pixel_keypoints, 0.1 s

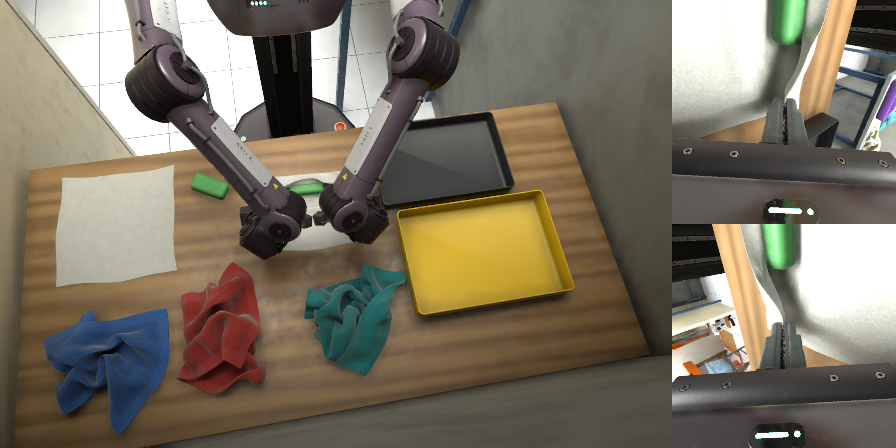R -167 -60 1048, -13 -41 90, 9 90 42, 2. L 35 -87 1066, -13 -41 90, -8 -90 -42, 2. Base. Camera 1012, 3 -33 -94

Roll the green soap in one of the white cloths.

R427492502427455502427464500 L523473500513434498514451501 B500500500
